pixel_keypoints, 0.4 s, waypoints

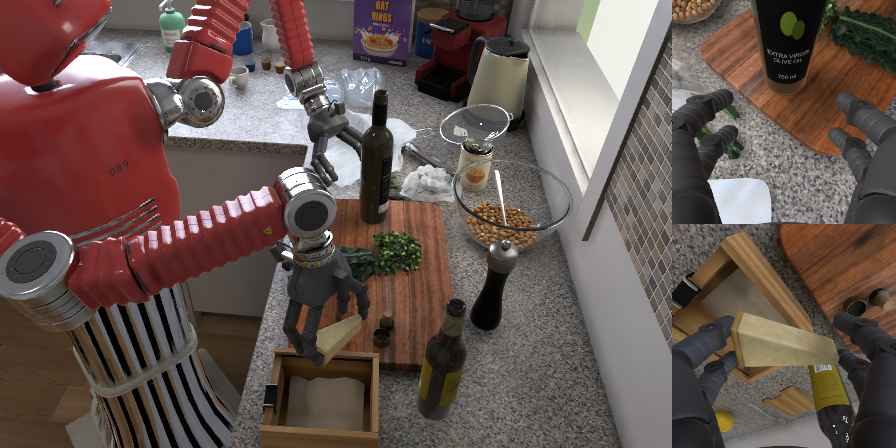R -9 164 841, 14 81 57, 63 -51 58, 82, tips 18 -48 147, 18 51 148, -18 57 147, -18 -50 147. L 30 -122 1247, 44 90 -3, -81 38 -45, 88, tips 18 52 147, 18 -52 146, -18 -52 146, -18 52 147. Camera 820, 1 -76 -65

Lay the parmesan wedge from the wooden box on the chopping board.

R484533566491644568504585568t500507500i500500500m500489501r500503500 L489348500492432499532406501t500500499i500500500m500500500r500500500
